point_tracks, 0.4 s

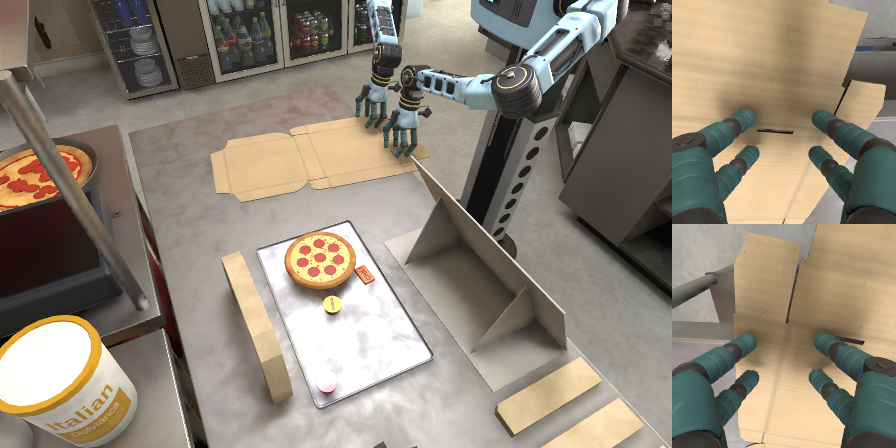R 106 -354 1400, -23 68 69, 45 71 -55, 48, tips 19 -31 131, 19 33 131, -19 31 131, -19 -31 131. L 188 -234 1288, -16 78 60, 44 60 -66, 47, tips 19 31 131, 19 -32 131, -19 -31 131, -19 31 131. Base. Camera 811, 0 -68 -73
0: (377.2, 85.0, 1.316)
1: (361.6, 111.9, 1.418)
2: (371.5, 123.4, 1.381)
3: (0.019, -0.031, 0.131)
4: (0.019, 0.033, 0.131)
5: (-0.019, 0.031, 0.131)
6: (-0.019, -0.031, 0.131)
10: (406.1, 110.5, 1.216)
11: (401.9, 152.5, 1.266)
12: (390.2, 142.0, 1.311)
13: (0.019, 0.031, 0.131)
14: (0.019, -0.032, 0.131)
15: (-0.019, -0.031, 0.131)
16: (-0.019, 0.031, 0.131)
base: (0.000, 0.000, 0.000)

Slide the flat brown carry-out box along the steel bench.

0: (385.3, 75.8, 1.342)
1: (370.1, 103.2, 1.444)
2: (379.3, 113.6, 1.409)
4: (0.019, 0.029, 0.131)
5: (-0.019, 0.032, 0.130)
6: (-0.019, -0.031, 0.130)
10: (414.8, 100.8, 1.241)
11: (410.7, 142.5, 1.291)
12: (398.6, 132.3, 1.336)
13: (0.019, 0.031, 0.132)
14: (0.019, -0.034, 0.131)
